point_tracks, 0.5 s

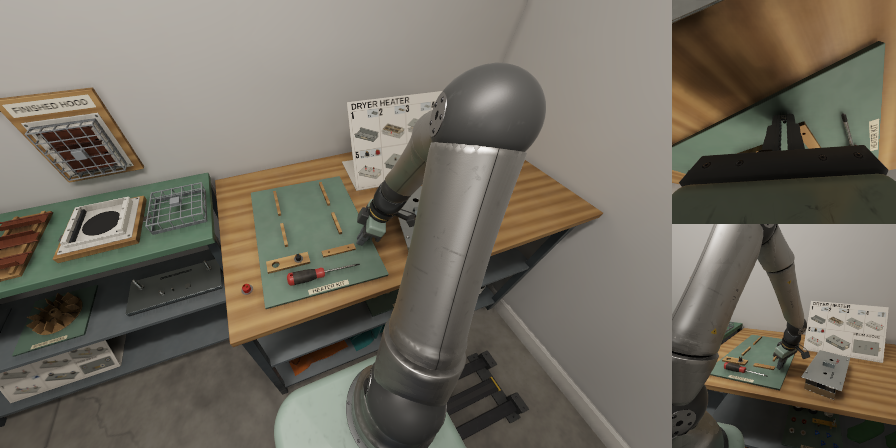R 76 46 789, -32 60 73, -13 73 -67, 8. Camera 641, 0 -67 -74
0: (377.7, 213.1, 0.701)
1: (360.4, 234.8, 0.798)
2: (359.8, 241.9, 0.780)

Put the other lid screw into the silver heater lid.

0: (376.6, 204.1, 0.701)
1: (358.8, 229.4, 0.791)
2: (359.5, 234.5, 0.777)
